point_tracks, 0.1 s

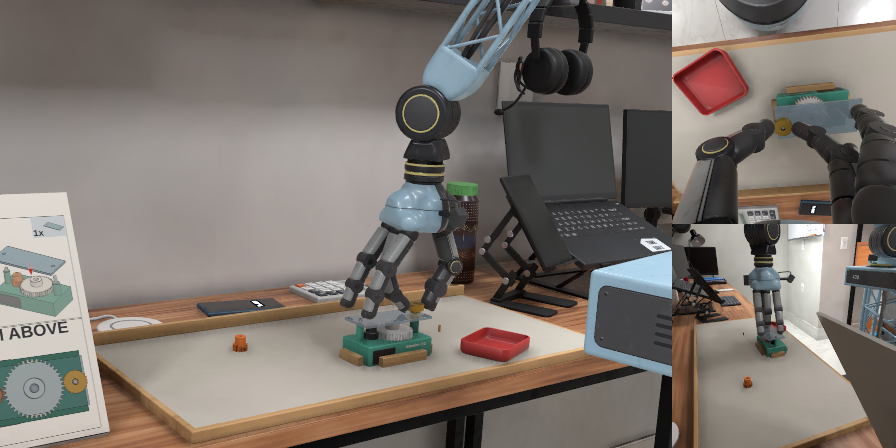R 121 110 1336, -5 99 16, -89 3 -45, 22, tips 0 -25 176, 30 95 176, 0 21 178, -30 99 175. Base. Camera 422, 5 -99 -16
0: (420.1, 217.8, 1.316)
1: (426.3, 295.0, 1.345)
2: (402.8, 296.7, 1.327)
3: (0.000, -0.025, 0.176)
4: (0.030, 0.095, 0.176)
5: (0.000, 0.021, 0.178)
6: (-0.030, 0.099, 0.175)
base: (0.000, 0.000, 0.000)

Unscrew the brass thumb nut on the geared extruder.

0: (420.2, 217.5, 1.316)
1: (428.4, 295.6, 1.340)
2: (401.1, 295.4, 1.333)
3: (0.000, -0.024, 0.175)
5: (0.000, 0.021, 0.177)
